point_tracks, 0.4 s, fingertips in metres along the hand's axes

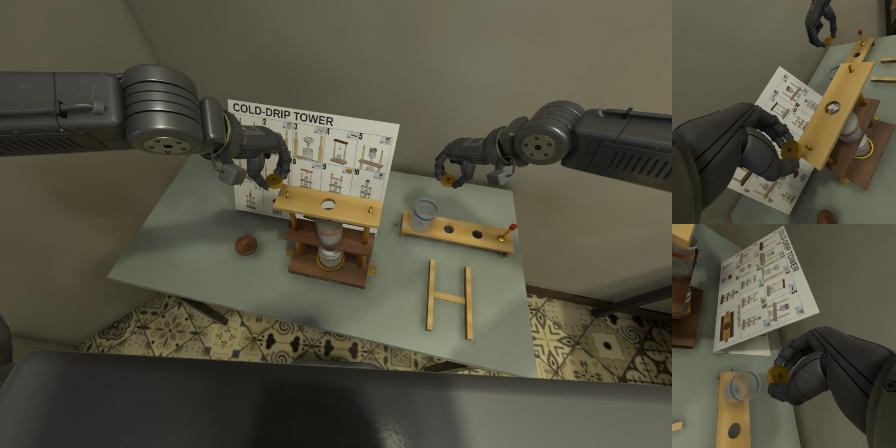R 235 -96 578, 1 52 86, -63 -66 40, 21, tips 12 20 104, 20 53 105, 5 54 106, -8 36 47, -18 35 43. L -106 -79 469, 0 52 85, -62 67 -41, 20, tips 12 -22 104, 20 -55 106, 5 -54 105, -8 -35 47, -18 -35 42. Base. Head 3 59. Camera 681, 0 -52 -85
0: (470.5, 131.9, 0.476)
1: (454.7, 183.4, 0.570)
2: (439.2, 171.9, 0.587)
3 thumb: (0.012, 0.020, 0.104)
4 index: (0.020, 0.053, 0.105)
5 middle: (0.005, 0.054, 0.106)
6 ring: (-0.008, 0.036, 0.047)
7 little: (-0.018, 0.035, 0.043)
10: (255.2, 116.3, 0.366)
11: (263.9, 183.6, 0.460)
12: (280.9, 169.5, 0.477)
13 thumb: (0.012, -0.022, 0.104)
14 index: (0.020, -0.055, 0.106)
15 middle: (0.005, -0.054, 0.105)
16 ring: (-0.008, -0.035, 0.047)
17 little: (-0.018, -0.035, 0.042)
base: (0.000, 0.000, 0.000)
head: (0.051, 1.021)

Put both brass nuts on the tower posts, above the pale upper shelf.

0: (443.7, 118.1, 0.398)
1: (428.2, 176.9, 0.497)
2: (415.1, 170.9, 0.504)
3 thumb: (0.013, 0.035, 0.100)
4 index: (0.019, 0.047, 0.104)
5 middle: (0.005, 0.046, 0.103)
6 ring: (-0.009, 0.036, 0.047)
10: (269.8, 127.2, 0.382)
11: (278.8, 187.5, 0.479)
12: (289.1, 178.5, 0.489)
13 thumb: (0.013, -0.037, 0.099)
14 index: (0.018, -0.046, 0.103)
15 middle: (0.005, -0.048, 0.103)
head: (0.051, 1.020)
